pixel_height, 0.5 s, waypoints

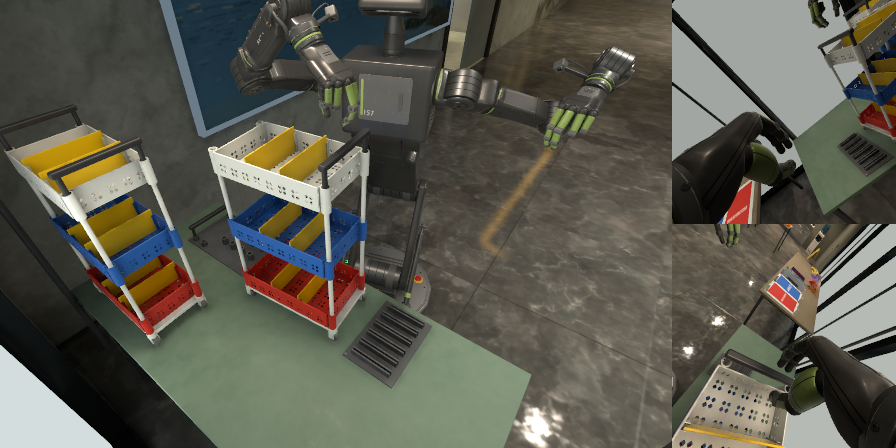R -7 324 741, -3 100 -2, 77 1 -64, 37, tips 15 21 125, 24 72 125, 6 73 126, -10 40 63, -22 39 58. L 495 418 773, -28 92 -27, 67 39 64, 16, tips 15 -31 124, 23 -63 125, 7 -62 125, -10 -40 66, -21 -39 60. Base. Camera 1002, -2 64 76, 100 2 0

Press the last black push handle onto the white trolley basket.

R277094673499572499499t500500500i500500500m500500500r500500503l501500501 L552142585500500500501t500500500i500499500m500500500r500500500l500500499 B500500500
